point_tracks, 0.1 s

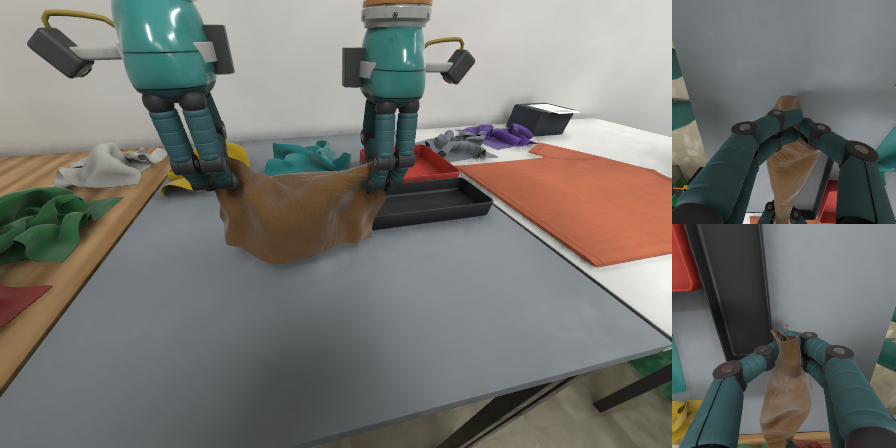R 52 -59 303, 0 79 61, 20 59 -78, 0, tips 0 -8 145, 12 7 146, -12 10 146. L -125 -40 256, 0 79 61, -21 -60 77, 0, tips 0 24 143, 12 11 141, -12 10 141. Base. Head -12 38. Camera 249, 0 -79 -61
0: (389.3, 62.0, 0.230)
1: (373.8, 172.9, 0.311)
2: (379.1, 179.9, 0.295)
3: (0.000, -0.008, 0.145)
4: (0.012, 0.007, 0.146)
5: (-0.012, 0.010, 0.146)
10: (169.1, 44.4, 0.182)
11: (218.6, 180.7, 0.263)
12: (215.4, 189.6, 0.248)
13: (0.000, 0.024, 0.143)
14: (0.012, 0.011, 0.141)
15: (-0.012, 0.010, 0.141)
base: (0.000, 0.000, 0.000)
head: (-0.211, 0.661)

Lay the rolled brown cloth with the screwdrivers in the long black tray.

0: (389.1, 61.9, 0.231)
1: (373.6, 172.6, 0.311)
2: (378.9, 179.6, 0.296)
3: (0.000, 0.013, 0.133)
4: (0.012, -0.009, 0.139)
5: (-0.012, -0.005, 0.139)
10: (169.2, 44.8, 0.183)
11: (218.6, 180.6, 0.264)
12: (215.3, 189.8, 0.248)
13: (0.000, 0.014, 0.140)
14: (0.012, 0.015, 0.138)
15: (-0.012, 0.015, 0.138)
base: (0.000, -0.010, 0.000)
